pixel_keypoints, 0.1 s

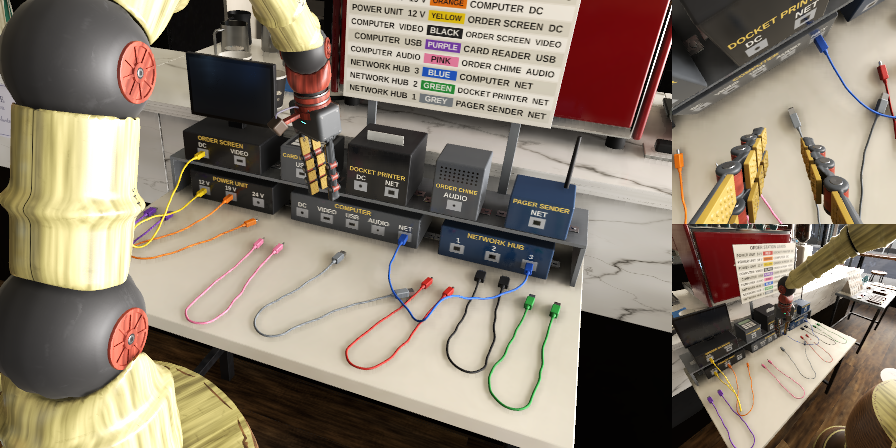R -21 -76 1128, 11 79 60, 63 41 -66, 36. Base. Camera 682, 3 -86 -51

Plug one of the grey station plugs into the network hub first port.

R505371476505445477521462474
